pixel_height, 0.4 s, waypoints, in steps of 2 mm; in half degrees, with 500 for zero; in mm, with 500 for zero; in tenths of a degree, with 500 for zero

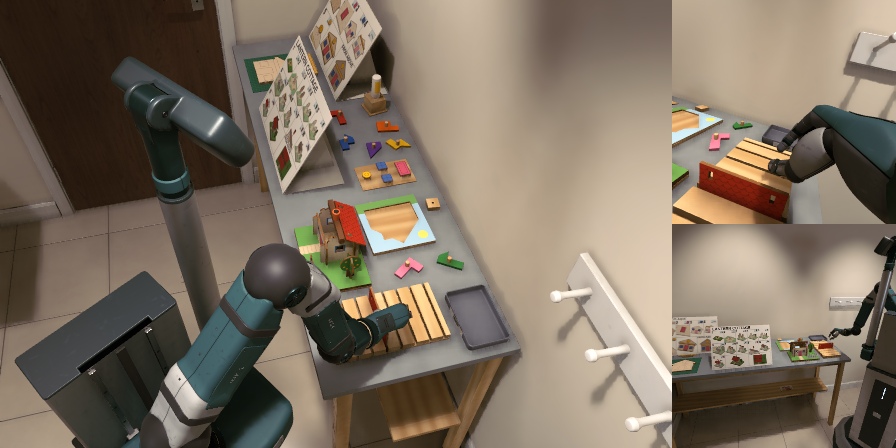R 152 1174 729, 18 80 57, 93 -32 17, 7, tips 15 31 124, 15 62 125, 6 44 74. Base. Camera 2072, 1 76 65, 100 -1 0

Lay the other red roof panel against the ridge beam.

R393312449500500500499t500500500i500500499m500500500 B539498454
